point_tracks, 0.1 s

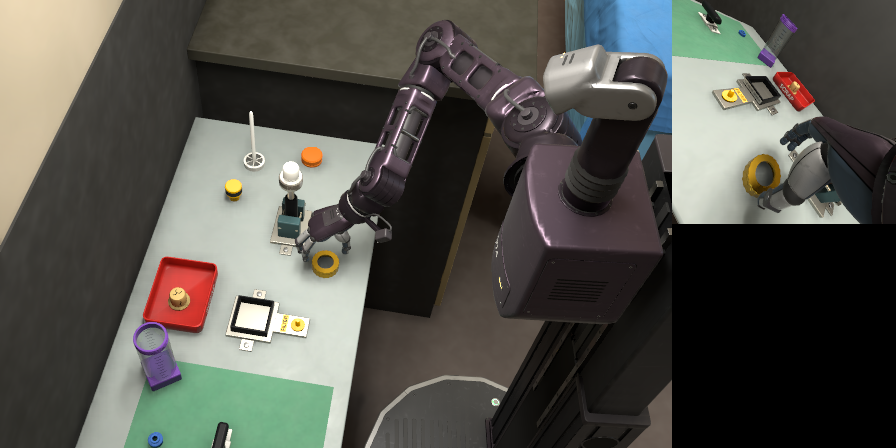R -20 53 1483, -4 58 81, -99 10 -12, 63, tips 12 1 105, 20 77 106, 5 77 105, -9 34 55, -18 32 50. Base. Camera 1294, 4 -58 -81
0: (326.2, 213.9, 1.385)
1: (345.7, 248.6, 1.488)
2: (302.6, 253.3, 1.478)
3: (0.012, 0.001, 0.105)
4: (0.020, 0.077, 0.106)
5: (0.005, 0.077, 0.105)
6: (-0.009, 0.034, 0.055)
7: (-0.018, 0.032, 0.050)
base: (0.000, 0.000, 0.000)

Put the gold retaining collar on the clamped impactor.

0: (326.5, 222.7, 1.409)
1: (345.6, 256.1, 1.512)
2: (303.0, 260.7, 1.502)
3: (0.012, 0.002, 0.105)
6: (-0.009, 0.034, 0.056)
